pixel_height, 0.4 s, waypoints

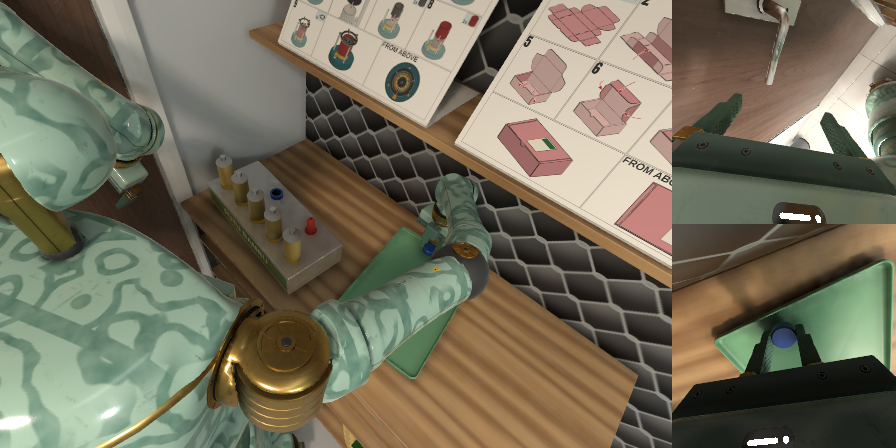R 314 744 559, 0 100 -1, 65 -1 -76, 32. L -420 490 502, -63 74 24, 60 65 -47, 110. Base. Camera 772, 6 76 64, 100 -8 0

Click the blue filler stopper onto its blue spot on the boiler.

R429241053500500500468 L100176283 B500500500
